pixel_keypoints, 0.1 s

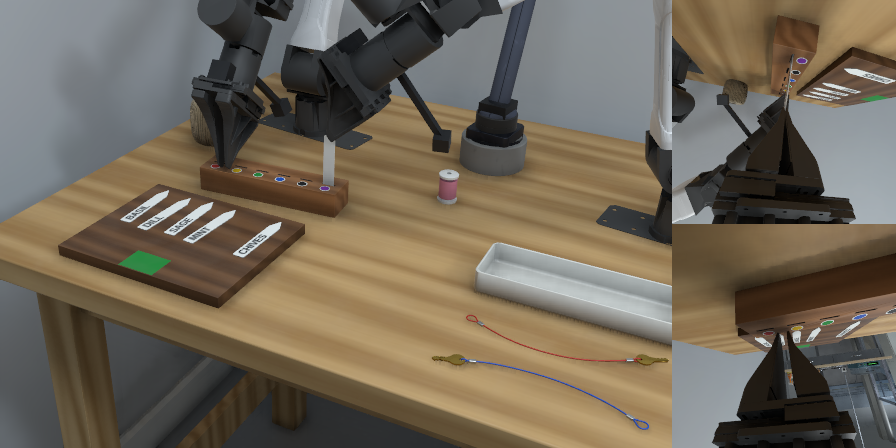R -156 -91 1210, -27 95 -14, 92 21 -34, 9. L -1 -120 1136, -71 42 56, -39 43 -81, 0. Camera 556, 2 -88 -48

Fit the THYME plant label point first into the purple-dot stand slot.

R414286500381400500399405500 L566296500495369500501361500
